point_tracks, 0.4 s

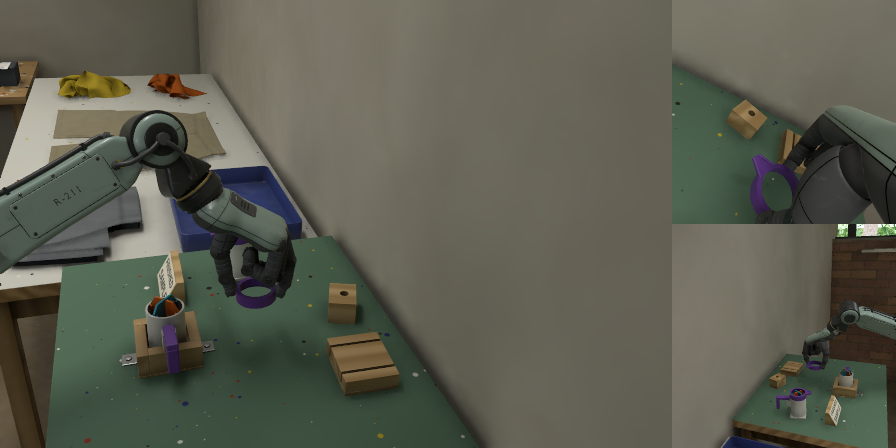R -117 92 887, -4 89 46, 100 1 8, 32, tips 23 20 149, 19 91 150, 8 52 78, -13 50 69. Base. Camera 597, 5 -89 -45
0: (253.9, 212.3, 0.832)
1: (237.4, 285.7, 0.885)
2: (273.1, 285.7, 0.889)
3: (0.023, 0.020, 0.149)
4: (0.019, 0.091, 0.150)
5: (0.008, 0.052, 0.078)
6: (-0.013, 0.050, 0.069)
base: (0.000, 0.000, 0.000)

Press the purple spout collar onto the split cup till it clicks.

0: (203.5, 191.8, 0.800)
1: (194.7, 271.2, 0.849)
2: (221.0, 267.2, 0.861)
3: (0.027, 0.065, 0.134)
4: (0.026, 0.049, 0.136)
5: (0.008, 0.054, 0.076)
6: (-0.013, 0.051, 0.067)
